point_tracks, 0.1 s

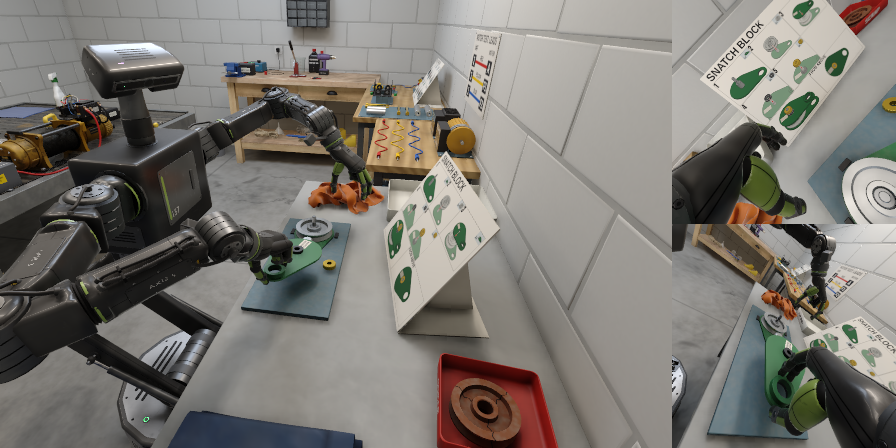R -140 102 784, 9 76 64, 44 -61 66, 43, tips 15 20 124, 24 77 125, 5 78 126, -10 43 56, -22 42 51. L 39 -95 1062, -3 87 50, -92 -22 33, 80, tips 15 1 124, 23 -94 125, 6 -94 126, -10 -40 66, -21 -39 59. Base. Camera 575, 2 -87 -50
0: (259.0, 228.3, 0.707)
1: (263.0, 279.5, 0.763)
2: (279.0, 259.6, 0.805)
3: (0.015, 0.020, 0.124)
4: (0.024, 0.077, 0.125)
5: (0.005, 0.078, 0.126)
6: (-0.010, 0.043, 0.056)
7: (-0.022, 0.042, 0.051)
10: (350.1, 152.2, 1.002)
11: (332.8, 188.0, 1.079)
12: (364.2, 194.3, 1.046)
13: (0.015, 0.001, 0.124)
14: (0.023, -0.094, 0.125)
15: (0.006, -0.094, 0.126)
16: (-0.010, -0.040, 0.066)
17: (-0.021, -0.039, 0.059)
base: (0.000, 0.000, 0.000)

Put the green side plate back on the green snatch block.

0: (266.9, 215.3, 0.726)
1: (272.8, 263.2, 0.789)
2: (283.3, 248.4, 0.822)
3: (0.019, 0.060, 0.109)
4: (0.021, 0.056, 0.120)
5: (0.005, 0.053, 0.117)
7: (-0.021, 0.041, 0.052)
10: (350.2, 152.4, 1.003)
11: (332.9, 188.1, 1.079)
12: (364.2, 194.4, 1.046)
13: (0.015, 0.001, 0.125)
15: (0.006, -0.095, 0.126)
